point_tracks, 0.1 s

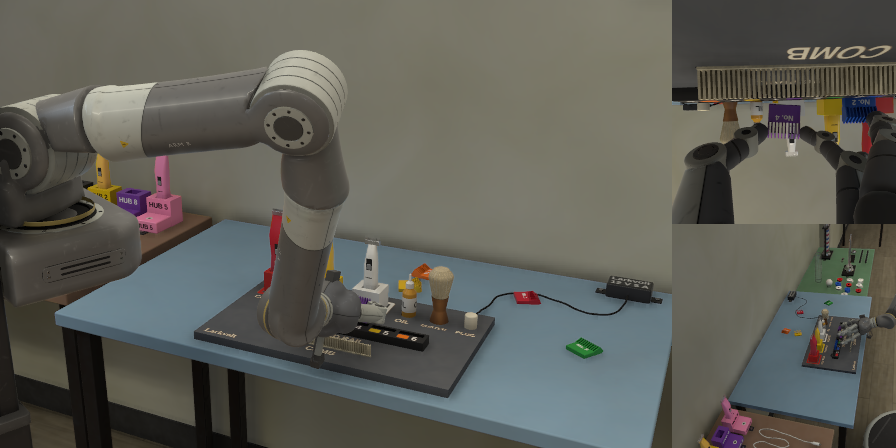R 33 146 1533, 37 3 93, -90 -22 37, 42, tips 0 -34 175, 30 111 167, 0 31 178, -30 111 167. Base. Camera 732, 0 -94 -33
0: (328.6, 306.4, 1.421)
1: (368.6, 306.7, 1.521)
2: (337.8, 298.2, 1.544)
3: (0.000, -0.034, 0.175)
4: (0.030, 0.111, 0.167)
5: (0.000, 0.031, 0.178)
6: (-0.030, 0.111, 0.167)
base: (0.000, 0.000, 0.000)

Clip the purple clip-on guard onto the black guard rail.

0: (328.0, 309.7, 1.423)
1: (364.4, 308.2, 1.526)
2: (341.0, 301.9, 1.543)
3: (0.000, -0.032, 0.176)
5: (0.000, 0.027, 0.177)
